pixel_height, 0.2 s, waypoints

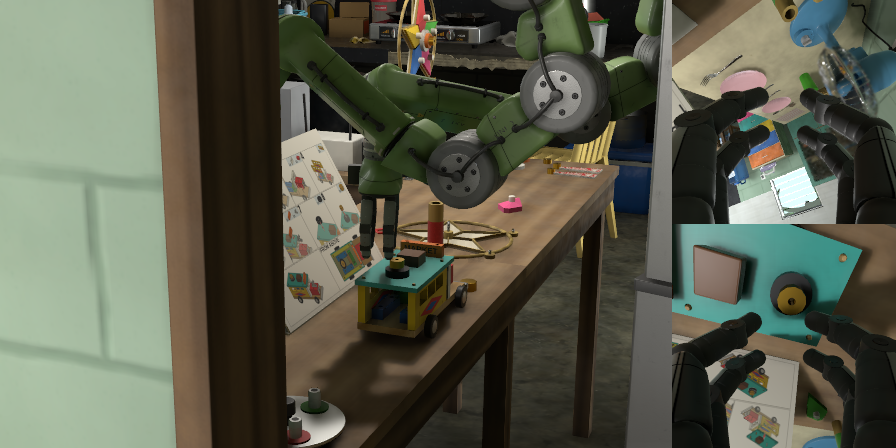R 67 525 1723, -2 100 0, -12 0 -99, 35, tips 19 -26 147, 18 25 147, -18 25 146, -18 -25 147. L -226 354 1639, -65 71 28, -68 -38 -62, 25, tips 18 20 147, 18 -21 147, -18 -20 146, -18 20 147. Base. Camera 677, 0 27 96, 100 1 0

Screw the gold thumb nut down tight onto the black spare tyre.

R380246153499446502501t500500499i500501499m500500500r500499500 L188155322500500500501t500500500i500499500m500501500r500500500 B500500500
